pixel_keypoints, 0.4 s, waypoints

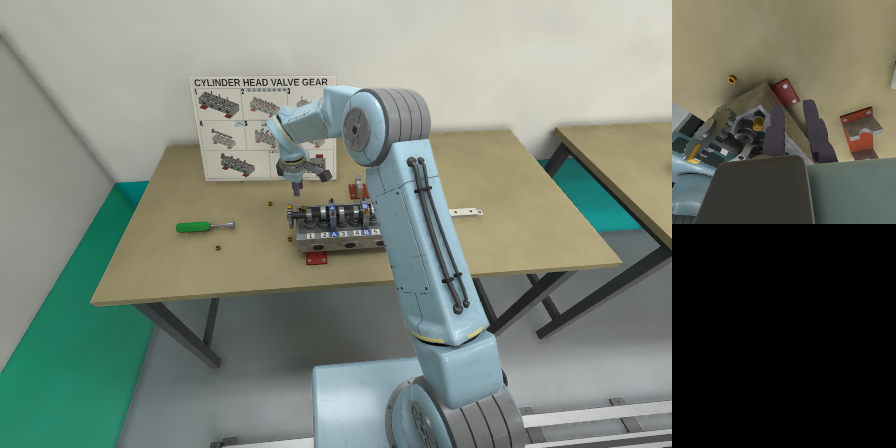R -109 -93 812, 0 64 76, 20 -75 63, 20. Base. Camera 673, 0 -64 -76

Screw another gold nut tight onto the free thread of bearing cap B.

R442401546449458541448444540 B500500500
